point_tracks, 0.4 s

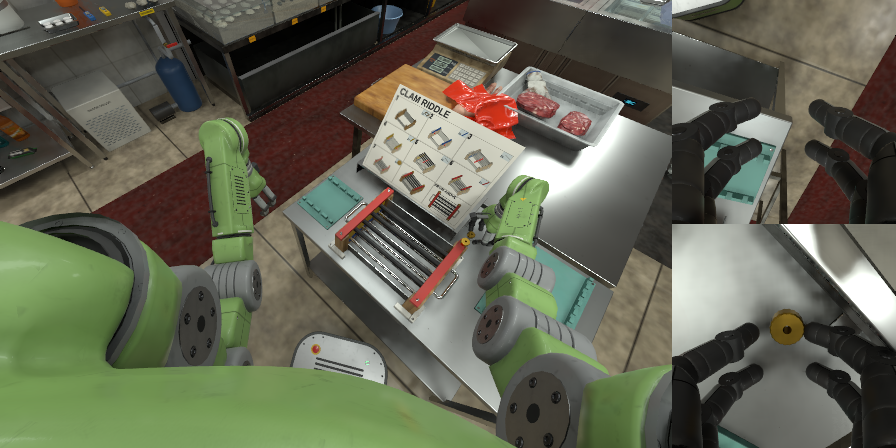R 506 39 872, -1 49 87, 0 -87 49, 33, tips 19 -26 147, 18 23 146, -18 26 147, -18 -26 146. L -233 -58 740, 1 48 88, -89 -39 23, 35, tips 18 26 147, 18 -25 146, -18 -26 147, -18 26 147. Base. Head 13 60. Camera 784, 0 -50 -87
0: (497.2, 216.5, 0.768)
1: (479.7, 240.6, 0.859)
2: (475.5, 227.3, 0.885)
3: (0.019, -0.026, 0.147)
4: (0.018, 0.023, 0.146)
5: (-0.018, 0.026, 0.147)
6: (-0.018, -0.026, 0.146)
10: (244.3, 178.1, 0.635)
11: (250.2, 200.2, 0.746)
12: (265.3, 207.1, 0.734)
13: (0.018, 0.026, 0.147)
14: (0.018, -0.025, 0.146)
15: (-0.018, -0.026, 0.147)
16: (-0.018, 0.026, 0.147)
base: (0.000, 0.000, 0.000)
head: (0.228, 1.045)

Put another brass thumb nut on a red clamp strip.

0: (495.1, 216.1, 0.772)
1: (478.2, 240.3, 0.863)
2: (474.0, 227.4, 0.889)
3: (0.019, -0.022, 0.147)
4: (0.018, 0.023, 0.147)
5: (-0.018, 0.023, 0.147)
6: (-0.018, -0.023, 0.146)
10: (244.4, 177.8, 0.636)
11: (250.4, 200.0, 0.748)
12: (265.3, 206.8, 0.735)
13: (0.018, 0.025, 0.147)
14: (0.018, -0.026, 0.146)
head: (0.226, 1.042)
